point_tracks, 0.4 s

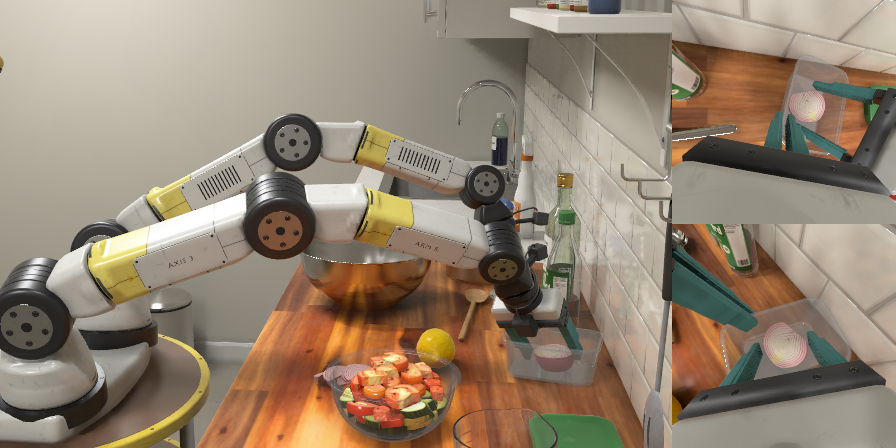R 372 218 1549, 46 66 59, 83 -8 -55, 78. L 353 178 1606, 34 94 -10, -34 2 -94, 8. Camera 634, -1 -97 -24
0: (527.8, 307.2, 1.478)
1: (523.8, 349.4, 1.576)
2: (578.4, 349.4, 1.522)
10: (508.3, 259.5, 1.618)
11: (531.2, 323.5, 1.593)
12: (533.3, 321.5, 1.619)

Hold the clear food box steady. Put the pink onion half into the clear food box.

0: (526.5, 279.2, 1.463)
1: (522.7, 323.5, 1.561)
2: (577.8, 322.3, 1.508)
10: (508.1, 259.8, 1.618)
11: (530.8, 324.4, 1.583)
12: (534.4, 320.9, 1.628)
